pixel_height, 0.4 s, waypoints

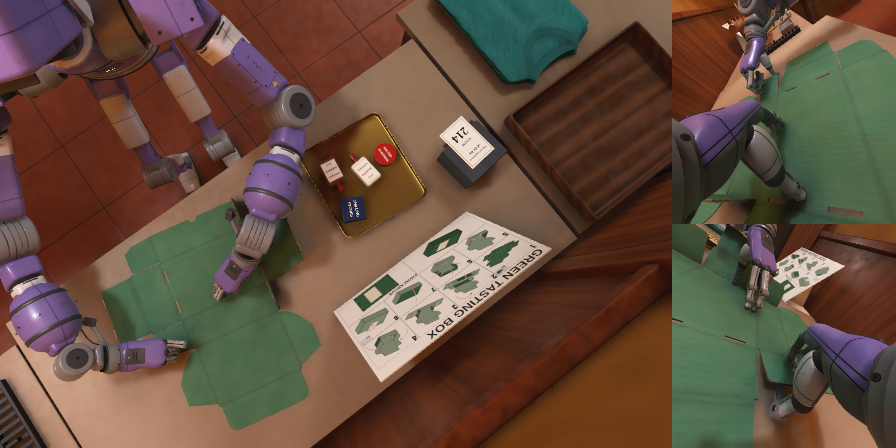R -397 1174 -114, 24 97 1, 97 -24 4, 29, tips 16 16 107, 16 77 108, 6 43 74, -10 40 66. L -246 1163 53, -1 100 -3, 64 3 77, 96, tips 15 10 123, 24 -106 124, 6 -106 125, -10 -40 66. Base. Camera 1179, 0 99 15, 100 0 0

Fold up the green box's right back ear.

R184338042500500500499t500501500i500500500m500500500r500500500 L236273004503501499500t500497500i500500500m502502501r500500500 B500500500
